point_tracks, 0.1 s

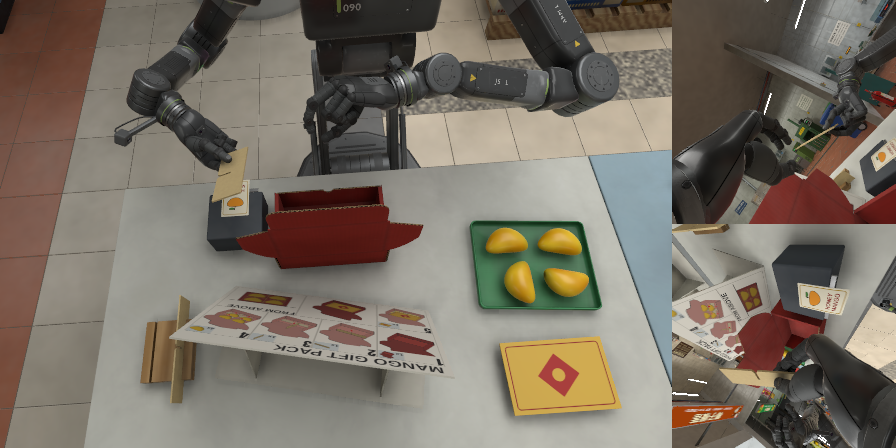R -202 -118 783, 73 36 -58, 32 56 76, 0, tips 15 39 124, 24 51 126, 6 53 125, -10 43 55, -22 42 51. L -29 -163 724, -64 72 28, 69 37 62, 23, tips 15 -28 124, 23 -66 125, 6 -66 125, -10 -40 66, -22 -39 60. Base. Camera 894, -3 -40 -92
0: (193.4, 144.4, 0.853)
1: (224.9, 156.7, 0.776)
2: (230.4, 163.9, 0.791)
3: (0.015, 0.039, 0.124)
4: (0.024, 0.051, 0.126)
5: (0.006, 0.053, 0.125)
6: (-0.010, 0.043, 0.055)
7: (-0.022, 0.042, 0.051)
10: (363.7, 72.6, 0.691)
11: (327.2, 135.4, 0.738)
12: (309.4, 122.7, 0.711)
13: (0.015, -0.028, 0.124)
14: (0.023, -0.066, 0.125)
15: (0.006, -0.066, 0.125)
16: (-0.010, -0.040, 0.066)
17: (-0.022, -0.039, 0.060)
base: (0.000, 0.000, 0.000)

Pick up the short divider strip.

0: (217.3, 143.6, 0.857)
1: (245.9, 153.5, 0.771)
2: (252.7, 159.7, 0.786)
3: (0.018, 0.053, 0.119)
4: (0.022, 0.043, 0.122)
5: (0.006, 0.047, 0.121)
6: (-0.010, 0.044, 0.055)
10: (363.7, 72.7, 0.690)
11: (327.2, 135.5, 0.738)
12: (309.3, 122.8, 0.711)
17: (-0.021, -0.039, 0.059)
